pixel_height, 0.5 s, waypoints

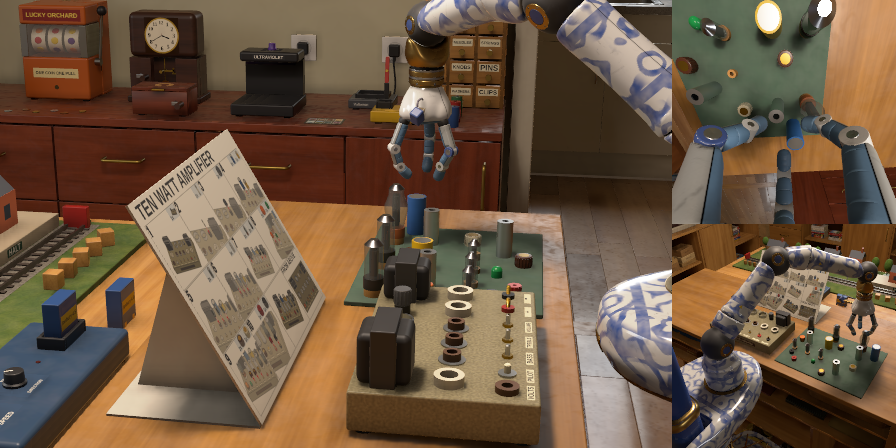R 154 447 1770, 1 100 4, -72 -2 69, 45, tips 0 -30 147, 26 15 147, -26 15 147. Base. Camera 594, 0 30 96, 100 0 0

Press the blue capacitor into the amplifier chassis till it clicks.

R415177112496499502501i500500500m500500500 B500500500
